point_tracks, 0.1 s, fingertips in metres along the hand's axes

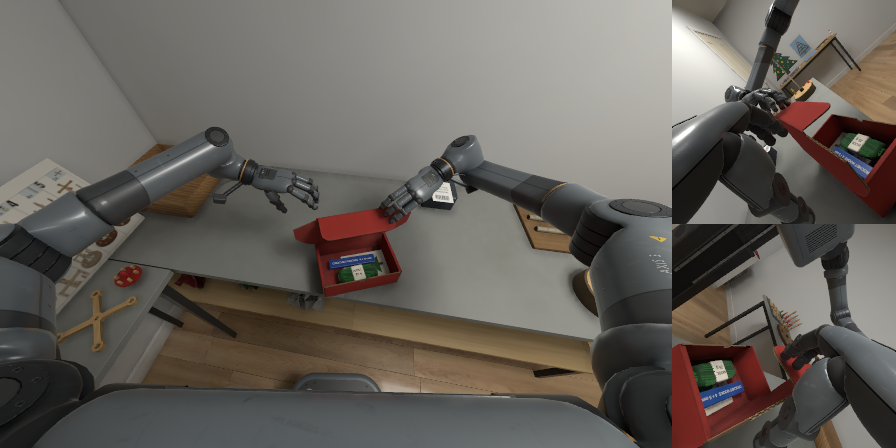R 179 -38 637, -51 52 68, -62 32 -71, 88, tips 17 -5 124, 28 99 125, 6 98 125, -17 99 121. L -105 -51 622, 42 53 73, -90 15 41, 87, tips 17 5 124, 28 -98 125, 6 -99 125, -17 -99 121. Base. Head 1 52. Camera 1468, 0 -62 -78
0: (432.2, 182.7, 0.555)
1: (405.5, 204.7, 0.675)
2: (389.6, 215.4, 0.599)
3 thumb: (0.017, -0.005, 0.124)
4 index: (0.028, 0.099, 0.125)
5 middle: (0.006, 0.098, 0.125)
6 ring: (-0.017, 0.099, 0.121)
10: (269.5, 175.1, 0.534)
11: (281.7, 208.2, 0.644)
12: (313.6, 201.2, 0.600)
13 thumb: (0.017, 0.005, 0.124)
14 index: (0.028, -0.098, 0.125)
15 middle: (0.006, -0.099, 0.125)
16 ring: (-0.017, -0.099, 0.121)
base: (0.000, 0.000, 0.000)
head: (0.020, 0.899)

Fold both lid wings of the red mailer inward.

0: (432.1, 182.7, 0.555)
1: (405.4, 204.8, 0.675)
2: (389.7, 215.3, 0.600)
3 thumb: (0.017, -0.006, 0.124)
4 index: (0.028, 0.096, 0.125)
5 middle: (0.006, 0.099, 0.125)
6 ring: (-0.017, 0.098, 0.121)
10: (270.0, 175.1, 0.534)
11: (282.1, 208.2, 0.645)
12: (314.1, 201.2, 0.600)
13 thumb: (0.016, 0.005, 0.124)
15 middle: (0.006, -0.098, 0.125)
16 ring: (-0.018, -0.099, 0.121)
base: (0.000, 0.000, 0.001)
